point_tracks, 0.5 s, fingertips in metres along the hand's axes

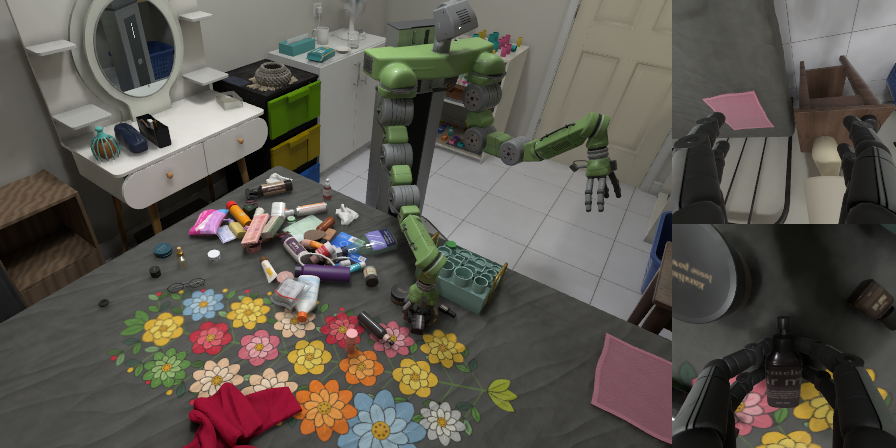R 277 311 1469, -3 79 61, 98 14 -13, 20, tips 19 -18 147, 18 18 146, -18 26 147, -18 -28 146. L 890 -76 1455, 25 94 22, 75 -34 57, 126, tips 18 74 147, 18 -74 147, -18 -74 147, -18 74 147. Base. Camera 1163, 3 -79 -62
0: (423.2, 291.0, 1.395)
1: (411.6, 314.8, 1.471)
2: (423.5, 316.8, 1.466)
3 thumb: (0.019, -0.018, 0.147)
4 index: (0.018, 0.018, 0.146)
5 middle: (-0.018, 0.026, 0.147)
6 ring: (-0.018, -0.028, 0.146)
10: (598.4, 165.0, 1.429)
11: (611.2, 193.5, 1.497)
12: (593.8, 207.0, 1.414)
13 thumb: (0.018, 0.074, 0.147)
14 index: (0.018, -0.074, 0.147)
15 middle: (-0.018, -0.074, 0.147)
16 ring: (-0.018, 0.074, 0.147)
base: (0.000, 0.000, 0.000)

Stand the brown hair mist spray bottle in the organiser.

0: (427.4, 278.9, 1.365)
1: (417.0, 304.2, 1.440)
2: (424.1, 305.3, 1.438)
3 thumb: (0.019, -0.002, 0.140)
4 index: (0.018, -0.004, 0.136)
5 middle: (-0.018, 0.003, 0.139)
6 ring: (-0.018, -0.005, 0.139)
10: (598.4, 165.0, 1.429)
11: (611.2, 193.6, 1.497)
12: (593.8, 207.0, 1.413)
